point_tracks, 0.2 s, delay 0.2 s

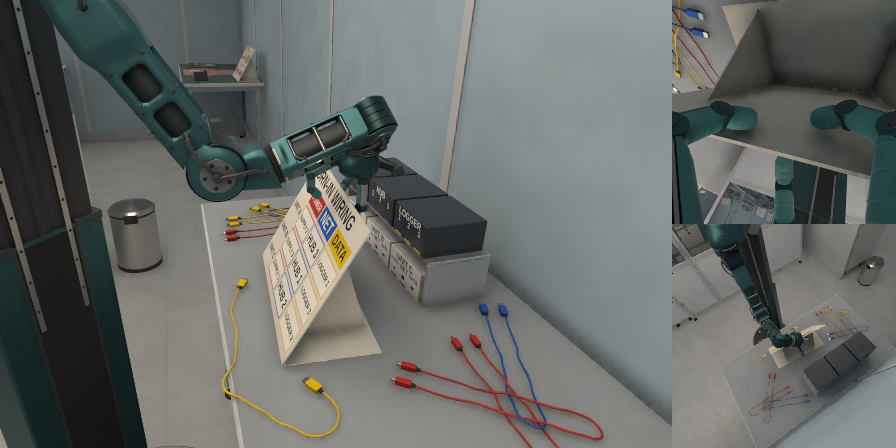R -8 -48 951, -42 68 61, -38 47 -79, 53, tips 0 -35 141, 30 17 140, -30 17 140. Base. Camera 596, 3 -90 -42
0: (356.9, 155.8, 0.879)
1: (337.8, 192.7, 0.980)
2: (324.0, 208.0, 0.922)
3: (0.000, -0.035, 0.141)
4: (0.030, 0.017, 0.140)
5: (-0.030, 0.017, 0.140)
base: (0.000, 0.000, 0.000)

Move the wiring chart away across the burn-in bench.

0: (356.4, 155.7, 0.879)
1: (336.8, 193.3, 0.978)
2: (324.3, 207.2, 0.926)
3: (0.000, -0.030, 0.137)
4: (0.026, 0.015, 0.136)
5: (-0.026, 0.015, 0.136)
